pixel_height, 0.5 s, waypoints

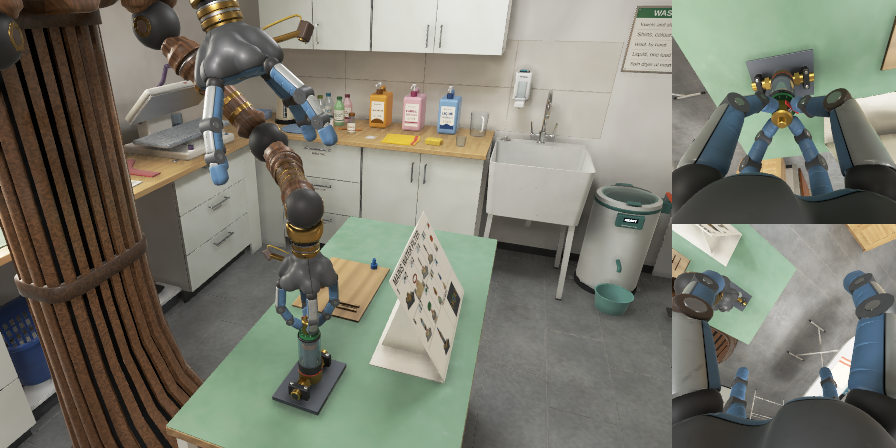R -102 200 678, 31 94 -15, -50 3 -87, 195, tips 0 -110 179, 109 0 179, 0 109 179, -109 0 179. L -64 659 863, 1 100 0, -21 0 98, 31, tips 0 27 177, 23 -1 178, -1 -24 178, -20 0 178. Base. Camera 847, 0 43 90, 100 0 0

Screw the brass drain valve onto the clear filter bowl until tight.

R268149647500500500500t500500500i500500500m500500500r500500500 L308319189500616501485t500475485i462500473m500540472r539499471 B500500500
